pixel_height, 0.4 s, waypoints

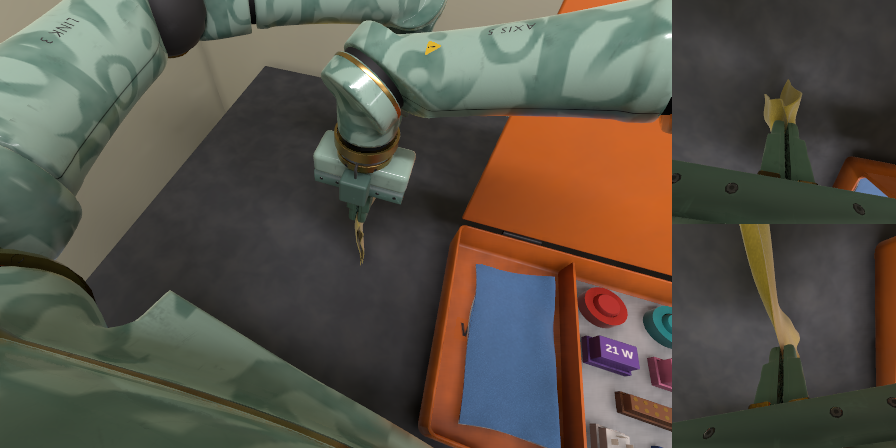R 33 375 262, 0 100 1, 94 0 -34, 2. L 95 377 438, 0 100 -1, 94 0 -34, 2. Base. Head 29 57. Camera 514, 0 84 54, 100 0 0

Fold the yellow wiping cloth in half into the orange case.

R350221170499500500499 L385130169500500500498 B500500500 E500500
